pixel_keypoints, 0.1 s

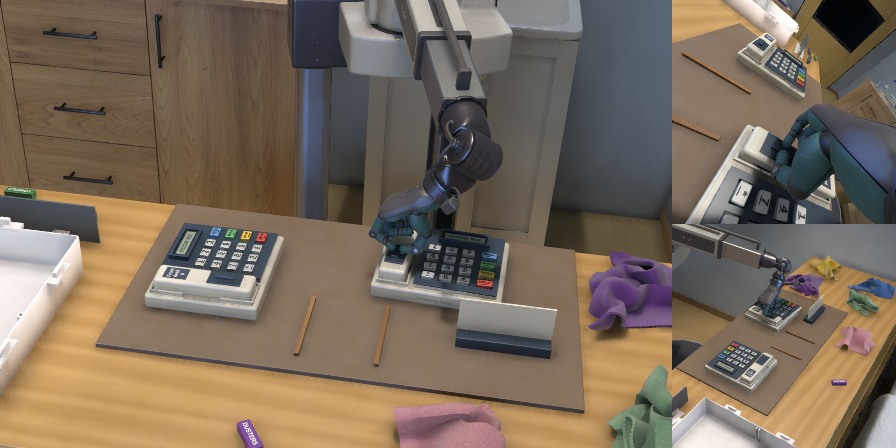R 106 50 1696, -3 87 49, -94 -18 27, 0, tips 18 37 103, 19 58 103, 7 32 73, -8 29 67, -17 31 59. Base. Camera 1025, 3 -84 -54

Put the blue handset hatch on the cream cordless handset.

R565458503566550503555547503t500505498i500497500m500500500r500500498l501500501 B500500500
